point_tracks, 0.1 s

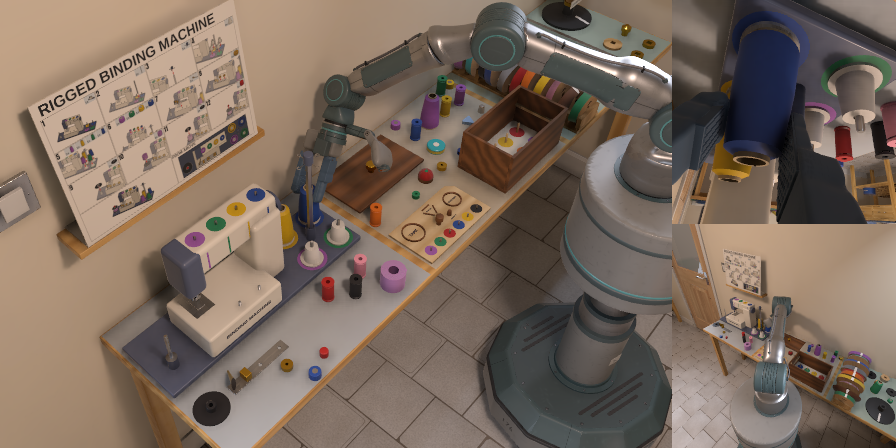R -48 -64 1736, -27 95 17, 84 32 -43, 41. Base. Camera 1341, 0 -68 -74
0: (328.5, 146.1, 1.716)
1: (303.7, 191.6, 1.749)
2: (325.4, 199.5, 1.723)
base: (0.000, 0.000, 0.000)

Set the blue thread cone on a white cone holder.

0: (328.6, 146.2, 1.717)
1: (301.3, 190.8, 1.753)
2: (328.4, 200.6, 1.720)
